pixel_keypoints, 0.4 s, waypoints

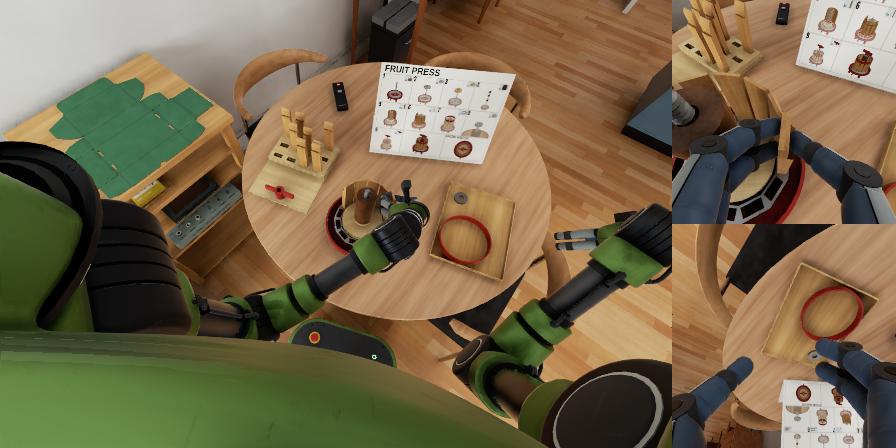R 553 36 667, -3 11 99, -100 8 -4, 55, tips 0 -36 145, 12 36 147, -12 35 147. L 155 -68 793, -15 -39 91, 99 -13 10, 3, tips 0 11 145, 12 -9 146, -12 -9 146. Base. Camera 1619, 0 -43 -90

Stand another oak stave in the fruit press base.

R792516500755520500720524500t500499500i500500500m500500500 L571488516557465514552465515t500489495i500509496m500511496 B500500500
